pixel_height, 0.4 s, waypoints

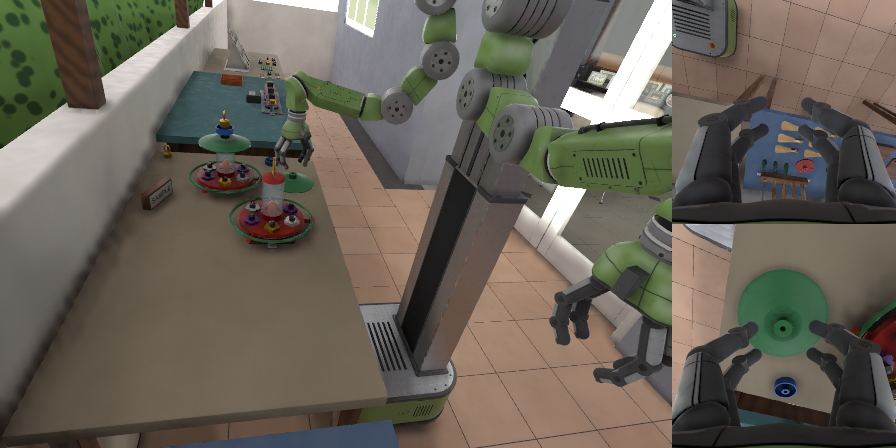R -78 530 1182, 0 100 0, -83 0 -56, 55, tips 18 -36 146, 18 36 146, -18 36 146, -18 -36 147. L 361 327 291, 0 100 0, 38 0 -92, 36, tips 18 26 147, 18 -26 147, -18 -26 147, -18 26 147. Base. Camera 611, 7 54 84, 99 -13 0

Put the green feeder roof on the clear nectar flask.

R292165067500499500489t500508500i500492500m500492500r500508500 L593349283t500500500i500500500m500500500r500500500 B501500500
